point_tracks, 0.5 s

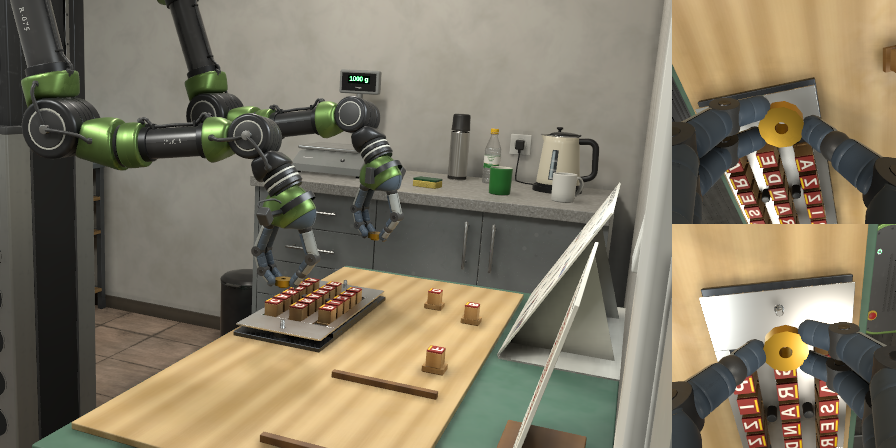R -86 88 1197, -9 97 21, -92 -16 36, 19, tips 0 -19 145, 12 18 146, -12 17 147. L 81 15 1456, -7 97 22, 76 20 -62, 20, tips 0 19 145, 12 -17 146, -12 -18 146. Base. Camera 442, 5 -98 -19
0: (288.7, 205.2, 1.171)
1: (294.0, 278.2, 1.190)
2: (272.9, 273.8, 1.204)
3: (0.000, -0.019, 0.145)
4: (0.012, 0.018, 0.146)
5: (-0.012, 0.017, 0.147)
10: (380.1, 171.6, 1.429)
11: (382.8, 232.5, 1.443)
12: (367.2, 228.4, 1.468)
13: (0.000, 0.019, 0.145)
14: (0.012, -0.017, 0.146)
15: (-0.012, -0.018, 0.146)
base: (0.000, 0.000, 0.000)

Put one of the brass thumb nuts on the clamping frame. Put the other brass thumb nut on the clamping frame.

0: (287.0, 218.5, 1.173)
1: (289.0, 290.4, 1.194)
2: (275.7, 287.7, 1.203)
3: (0.000, -0.007, 0.141)
4: (0.012, 0.007, 0.142)
5: (-0.012, 0.004, 0.142)
10: (350.2, 196.6, 1.425)
11: (350.2, 256.5, 1.444)
12: (340.7, 253.6, 1.460)
13: (0.000, 0.007, 0.141)
14: (0.012, -0.008, 0.143)
15: (-0.012, -0.008, 0.142)
